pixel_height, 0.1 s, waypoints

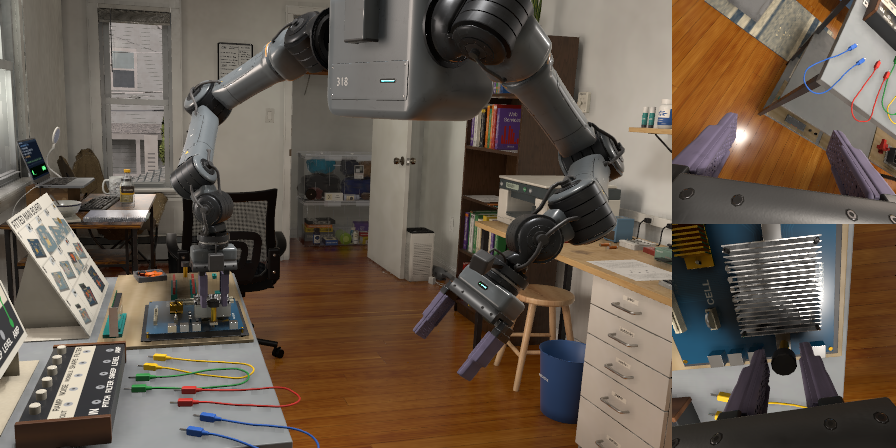R -257 431 1343, 0 100 0, 95 0 33, 33. L 172 346 881, -59 80 -10, -51 -28 81, 94. Camera 517, 1 18 98, 100 -3 0

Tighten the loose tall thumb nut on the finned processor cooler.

R213300087500398500500 L444348172500498500500
